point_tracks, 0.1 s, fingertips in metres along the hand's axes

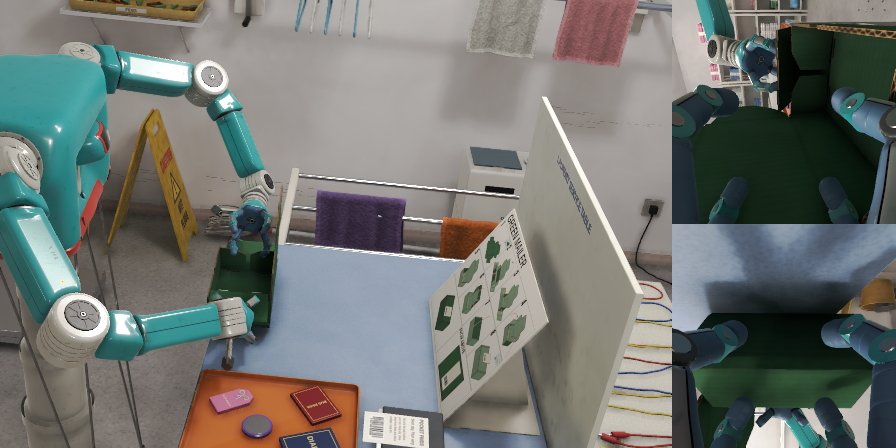R -209 196 1716, -4 11 99, -66 -75 6, 66, tips 0 -39 123, 40 0 123, 0 40 123, -40 0 123. L -200 40 1901, -1 62 -78, -76 50 41, 80, tips 0 47 123, 46 0 123, 0 -46 124, -45 0 123. Base. Camera 1087, 9 -87 -49
0: (229.7, 317.3, 1.597)
1: (248.1, 332.8, 1.714)
2: (221.3, 301.6, 1.719)
3 thumb: (0.000, -0.039, 0.123)
4 index: (0.040, 0.000, 0.123)
5 middle: (0.000, 0.040, 0.123)
6 ring: (-0.040, 0.000, 0.123)
10: (252.8, 208.6, 1.995)
11: (232.6, 250.9, 1.921)
12: (263.7, 229.5, 1.880)
13 thumb: (0.000, 0.047, 0.123)
14 index: (0.046, 0.000, 0.123)
15 middle: (0.000, -0.046, 0.124)
16 ring: (-0.045, 0.000, 0.123)
base: (0.000, 0.000, 0.000)

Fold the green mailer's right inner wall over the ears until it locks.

0: (230.4, 311.1, 1.608)
1: (248.7, 327.1, 1.725)
2: (221.9, 295.8, 1.730)
4 index: (0.039, 0.000, 0.123)
5 middle: (0.000, 0.040, 0.122)
6 ring: (-0.040, 0.000, 0.124)
10: (251.1, 213.2, 2.003)
11: (229.3, 256.0, 1.931)
12: (263.6, 233.2, 1.887)
13 thumb: (0.000, 0.057, 0.122)
16 ring: (-0.056, 0.000, 0.122)
